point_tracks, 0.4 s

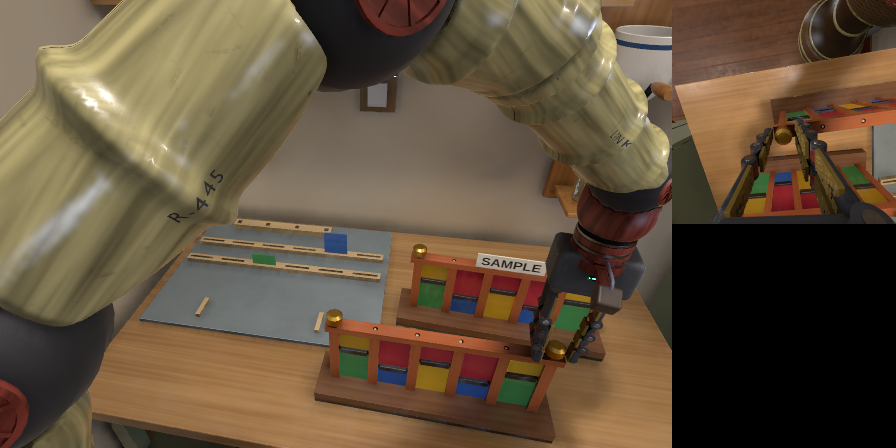R 320 175 599, 1 83 56, -95 -16 26, 36. Base. Camera 1490, -2 -82 -57
0: (582.7, 282.4, 0.531)
1: (576.7, 348.7, 0.592)
2: (534.9, 339.5, 0.606)
base: (0.000, 0.000, 0.000)

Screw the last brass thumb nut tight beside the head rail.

0: (582.4, 282.9, 0.532)
1: (565.5, 342.9, 0.601)
2: (545.8, 346.4, 0.597)
